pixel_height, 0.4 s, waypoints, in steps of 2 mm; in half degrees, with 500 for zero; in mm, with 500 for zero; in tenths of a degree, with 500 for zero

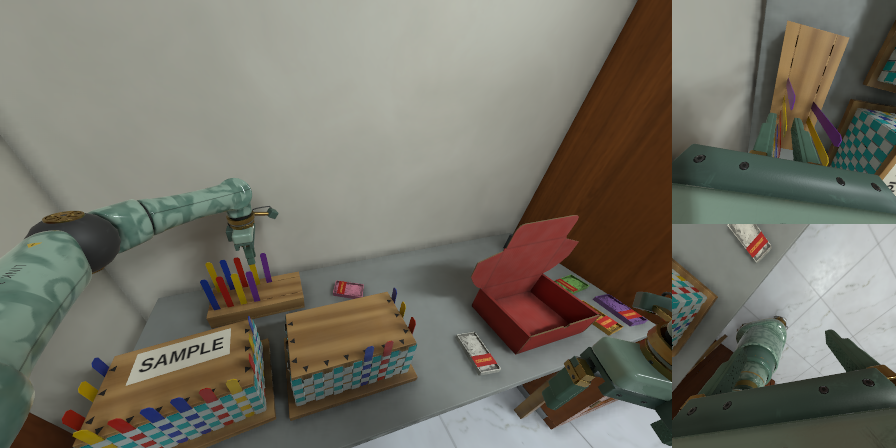R 357 371 109, 0 100 0, 95 0 -30, 110. L -257 459 514, -1 100 -1, 25 -1 -97, 22. Base. Camera 1408, 0 55 84, 100 0 0

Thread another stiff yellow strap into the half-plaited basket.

R607413519 L251257473500500500500 B500500500
